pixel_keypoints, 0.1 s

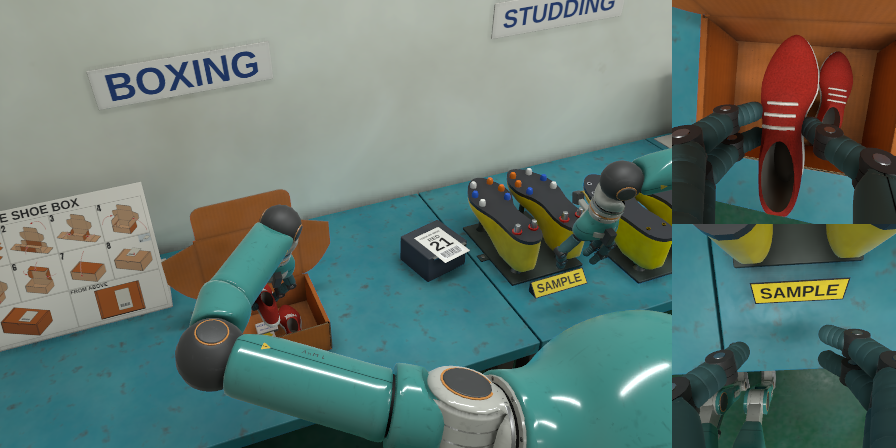R 507 73 1216, -2 64 76, 95 -23 22, 55, tips 0 -37 145, 12 35 147, -12 36 147. L -145 150 1167, -21 63 75, 92 -13 37, 27, tips 0 21 146, 12 -24 147, -12 -22 147. Base. Camera 949, -6 -80 -59

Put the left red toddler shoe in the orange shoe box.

R759495500724557501752545499t500500500i500500500 L412565501414613499398617504t500490497i500508498m500508498 B500500500
